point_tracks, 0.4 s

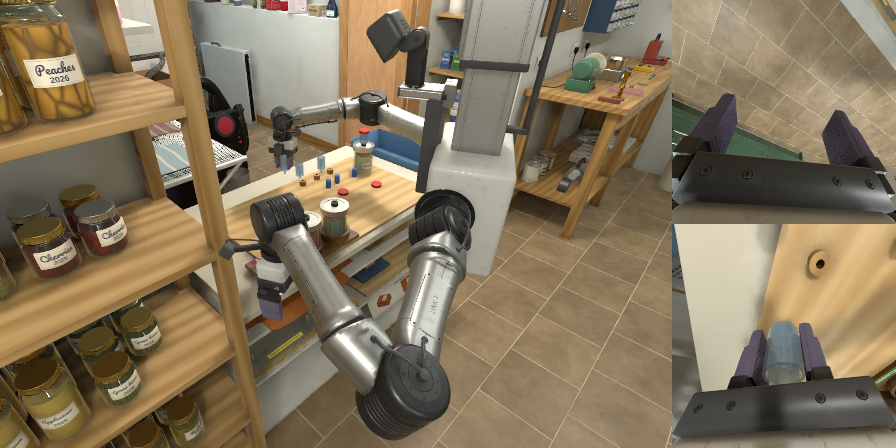R -194 -224 1485, -1 83 56, 96 16 -22, 33. L -98 134 759, 0 83 56, 32 -52 79, 94. Base. Camera 756, 0 -83 -56
0: (281.4, 132.5, 1.418)
1: (276.8, 162.3, 1.491)
2: (290.0, 164.1, 1.479)
10: (278.9, 242.4, 0.692)
11: (295.6, 274.2, 0.803)
12: (270.1, 313.8, 0.714)
base: (0.000, 0.000, 0.000)

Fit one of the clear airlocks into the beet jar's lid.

0: (278.8, 138.2, 1.318)
1: (275.6, 170.5, 1.386)
2: (286.9, 171.0, 1.384)
10: (279.0, 242.4, 0.692)
11: (295.7, 274.2, 0.804)
12: (270.2, 313.8, 0.714)
